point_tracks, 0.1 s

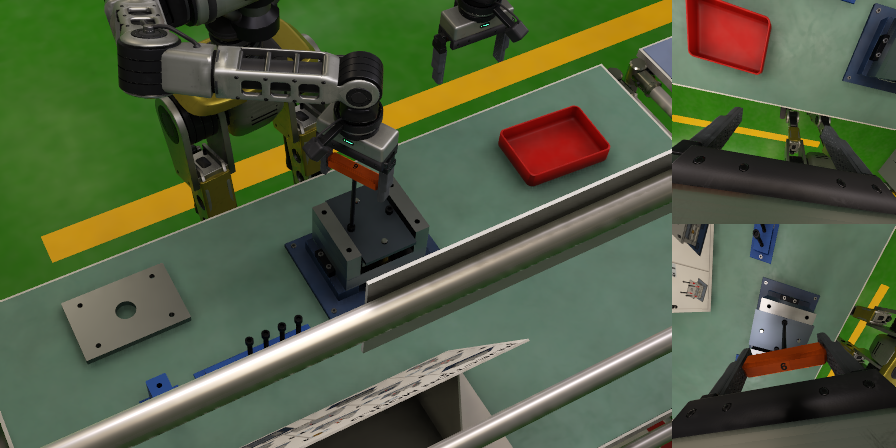R 28 -68 1576, -2 60 80, -84 -44 31, 89. L 224 -269 1766, -2 61 80, -89 36 -29, 110. Base. Camera 2374, 2 -60 -80
0: (356.6, 123.6, 1.481)
1: (384.9, 193.3, 1.559)
2: (323.1, 162.5, 1.593)
10: (476.8, 8.6, 1.671)
11: (434.6, 75.4, 1.747)
12: (500.2, 51.4, 1.785)
base: (0.000, 0.000, 0.000)

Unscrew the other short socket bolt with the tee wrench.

0: (356.3, 124.0, 1.482)
1: (381.6, 192.1, 1.563)
2: (325.5, 164.1, 1.593)
10: (476.9, 8.4, 1.671)
11: (434.6, 75.2, 1.747)
12: (500.2, 51.2, 1.785)
